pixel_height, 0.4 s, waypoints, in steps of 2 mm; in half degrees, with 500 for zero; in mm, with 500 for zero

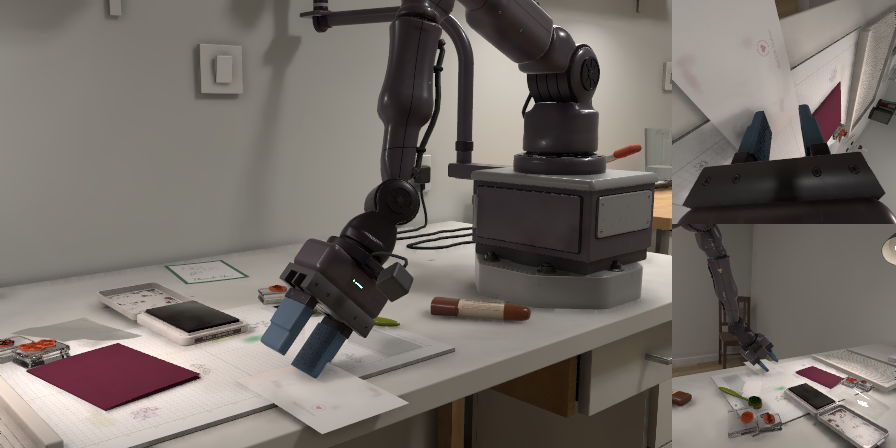R -43 238 689, -55 74 -37, -62 -67 -41, 36. Camera 1012, 0 16 99, 100 1 0

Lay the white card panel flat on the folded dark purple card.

R302354387500500500501
